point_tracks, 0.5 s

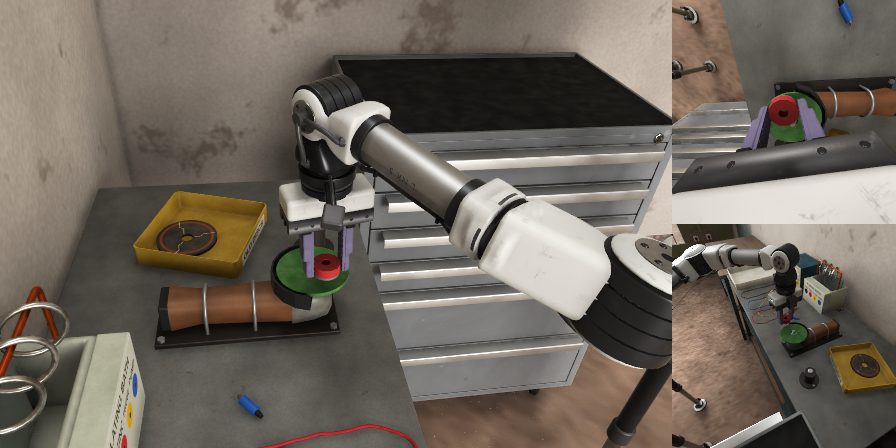R -14 53 760, -2 82 58, -95 17 -27, 38. Base. Camera 625, 4 -81 -58
0: (325.9, 186.3, 0.691)
1: (345.2, 258.2, 0.768)
2: (304.2, 266.2, 0.752)
base: (0.000, 0.000, 0.000)

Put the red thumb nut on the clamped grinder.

0: (312.2, 176.4, 0.732)
1: (328.6, 244.2, 0.812)
2: (294.9, 254.2, 0.791)
